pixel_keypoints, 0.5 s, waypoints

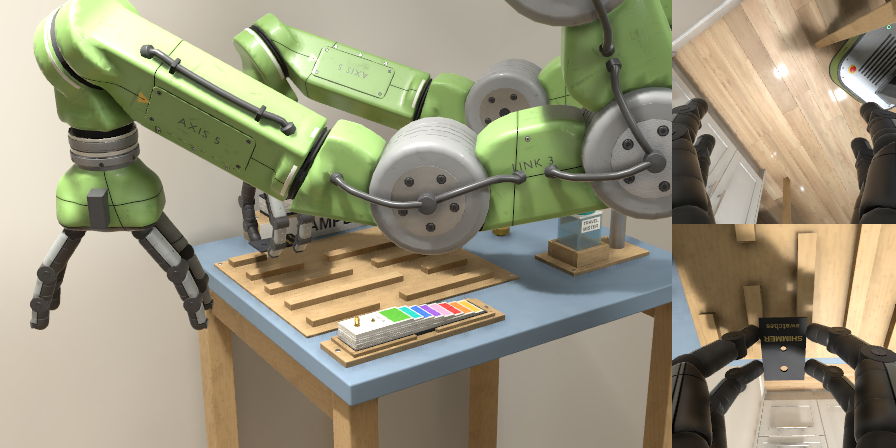R -80 21 1315, 2 94 34, 50 29 -82, 38, tips 18 -27 146, 18 27 147, -18 26 146, -18 -27 147. L -201 78 926, 1 91 41, 100 0 -2, 126, tips 18 74 147, 18 -74 147, -18 -74 147, -18 74 147. Base. Camera 1368, -3 -94 -34

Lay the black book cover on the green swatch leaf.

R512443378503576382526597380t500501500i500499500m500498499r500503499 L274447500364622500212622500 B500500500
